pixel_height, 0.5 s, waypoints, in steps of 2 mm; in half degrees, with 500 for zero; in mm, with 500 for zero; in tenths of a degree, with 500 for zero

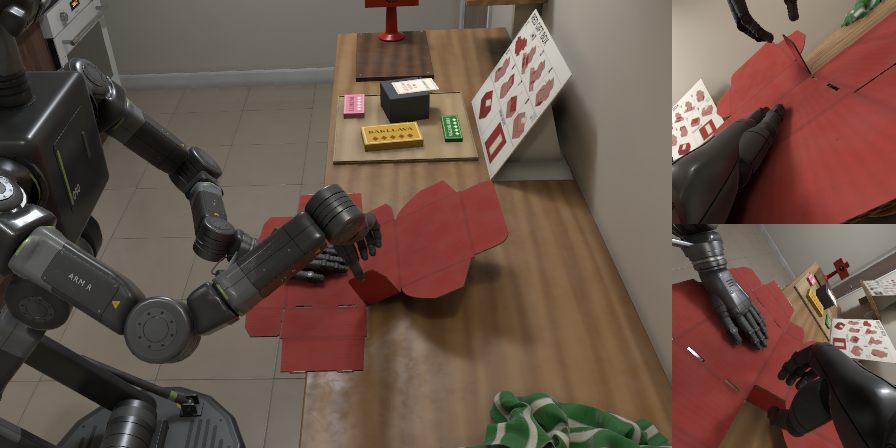R -2 780 962, 26 96 4, -4 -3 100, 36, tips 15 21 124, 21 72 125, 4 73 126, -13 73 122, -27 75 109. L -109 939 1080, 43 90 -1, -90 43 0, 30, tips 55 -104 74, 27 -144 96, 4 -154 102, -18 -145 97, -40 -123 85. Base. Camera 1746, -3 58 81, 100 5 0

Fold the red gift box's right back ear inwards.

R360277466497508500485t500507500i500491500m500490500r500491500l500492500 L307292400500500505485t500500500i500503503m500507506r500503504l500500500
